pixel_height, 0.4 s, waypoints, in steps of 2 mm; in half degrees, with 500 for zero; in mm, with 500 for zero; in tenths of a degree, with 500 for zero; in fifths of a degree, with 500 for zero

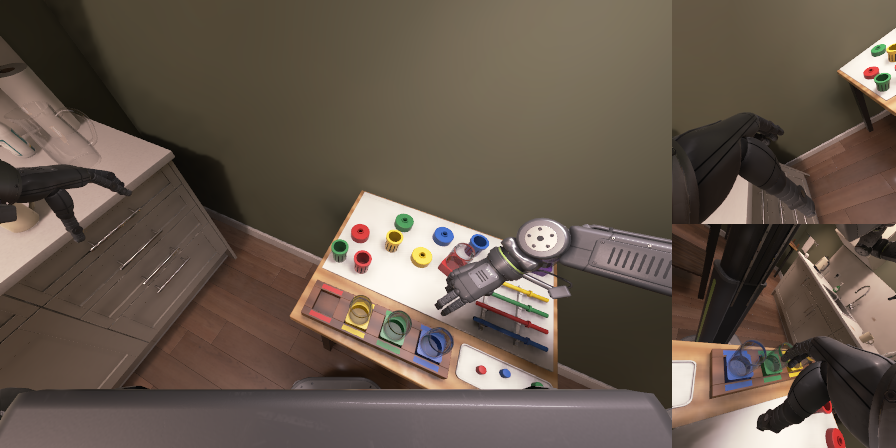R 261 542 178, 0 100 0, -93 0 -36, 72, tips 12 -3 104, 20 81 105, 5 81 105, -8 34 54, -18 33 50. L -390 342 263, 0 100 0, -26 0 -97, 81, tips 13 10 103, 18 -89 104, 3 -90 105, -11 -90 102, -24 -88 86. Base. Head 0 55. Camera 1560, 0 82 57, 100 0 0

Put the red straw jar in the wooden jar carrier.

R468245492500525500501t500500500i500500500m500501500r500500501l500500500 L102211609 B500500500
